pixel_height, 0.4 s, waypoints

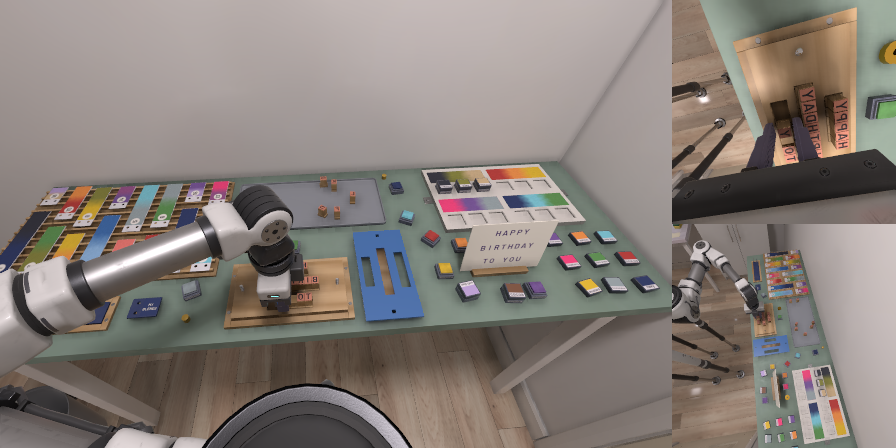R -99 530 292, 0 100 0, -8 0 100, 25. Base. Head -13 48. Camera 571, 0 74 67, 100 0 0

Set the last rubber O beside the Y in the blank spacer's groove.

R282286064500502500500 B500500500
